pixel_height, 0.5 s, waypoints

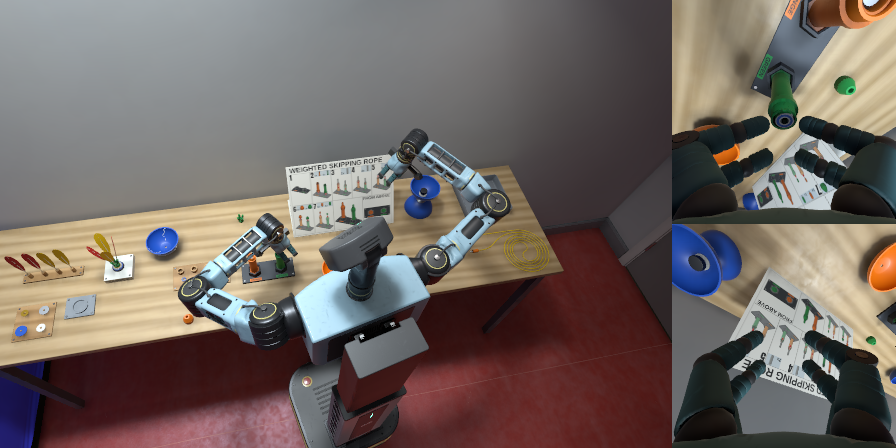R 248 1219 1005, -19 97 18, -69 0 -72, 42, tips 19 -29 131, 19 29 131, -19 29 131, -19 -29 131. L -134 1408 798, 12 98 17, -66 -5 75, 25, tips 19 21 109, 19 -20 109, -19 -18 108, -19 18 108. Base. Camera 1541, 4 84 54, 100 -4 0

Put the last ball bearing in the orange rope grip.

R390175322500500500499i500500500m500500500r500500500 L275247156500508500503t500501500i500499501m500497501r500502501 B500500500
